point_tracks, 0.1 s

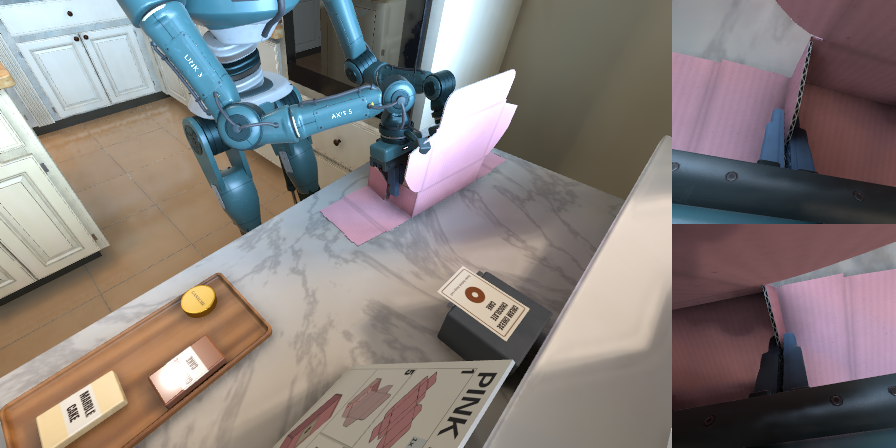R 136 -79 751, 10 80 59, -77 44 -46, 2. L 326 -155 873, 34 90 26, -78 43 -46, 3. Base. Camera 511, 1 -72 -69
0: (395.2, 137.8, 0.681)
1: (398.4, 186.3, 0.756)
2: (391.7, 190.1, 0.746)
10: (447.1, 119.3, 0.842)
11: (456.0, 165.6, 0.868)
12: (461.2, 162.6, 0.878)
base: (0.000, 0.000, 0.000)

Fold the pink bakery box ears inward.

0: (395.0, 138.3, 0.681)
1: (402.3, 184.4, 0.763)
2: (387.4, 192.8, 0.741)
10: (446.3, 121.4, 0.847)
11: (456.1, 166.9, 0.874)
12: (460.7, 164.2, 0.884)
